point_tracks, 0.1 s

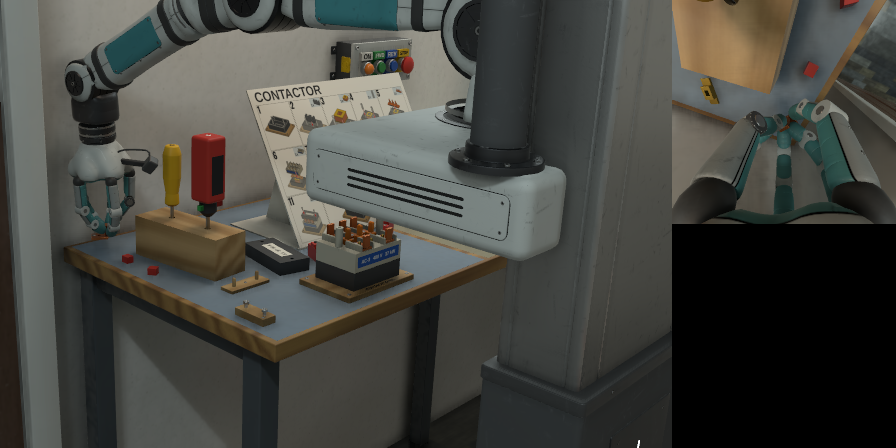R -394 0 1587, 0 93 36, -97 9 -24, 4, tips 0 -8 146, 22 -7 147, 7 9 145, -6 9 145, -21 -7 147. Base. Camera 548, 4 -95 -30
0: (98.9, 156.1, 1.544)
1: (112.3, 222.6, 1.590)
2: (98.0, 223.9, 1.584)
3: (0.000, -0.008, 0.146)
4: (0.022, -0.007, 0.147)
5: (0.007, 0.009, 0.145)
6: (-0.006, 0.009, 0.145)
7: (-0.021, -0.007, 0.147)
base: (0.000, 0.000, 0.000)

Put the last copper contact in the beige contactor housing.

0: (103.4, 146.1, 1.529)
1: (115.7, 213.6, 1.574)
2: (103.6, 214.7, 1.569)
3: (0.000, -0.002, 0.142)
5: (0.002, 0.003, 0.141)
6: (-0.001, 0.003, 0.141)
7: (-0.022, -0.007, 0.147)
